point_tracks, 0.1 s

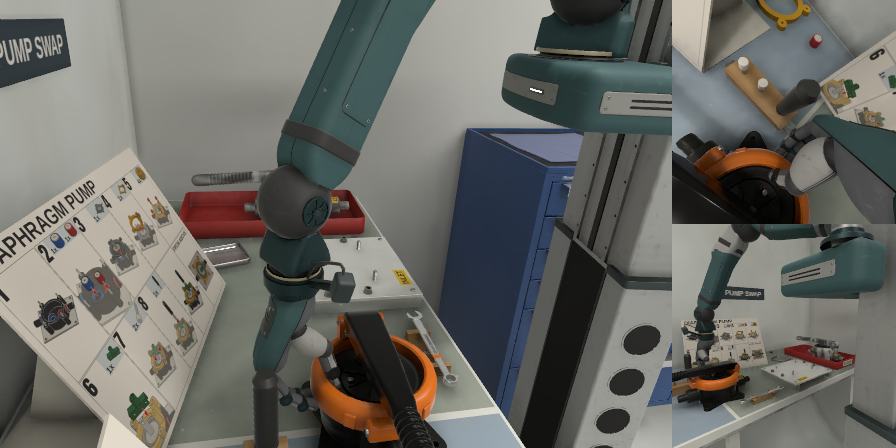R -16 196 574, 55 70 46, -80 60 4, 17, tips 16 35 123, 22 66 125, 5 67 125. Base. Camera 478, 4 -92 -39
0: (259.4, 326.2, 0.519)
1: (333.7, 377.4, 0.573)
2: (309.2, 395.4, 0.574)
3: (0.016, 0.035, 0.123)
4: (0.022, 0.066, 0.125)
5: (0.005, 0.067, 0.125)
base: (0.000, 0.000, 0.000)

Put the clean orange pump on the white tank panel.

0: (259.0, 300.8, 0.526)
1: (327.0, 359.4, 0.579)
2: (313.5, 368.9, 0.580)
3: (0.019, 0.065, 0.109)
4: (0.020, 0.042, 0.116)
5: (0.005, 0.054, 0.120)
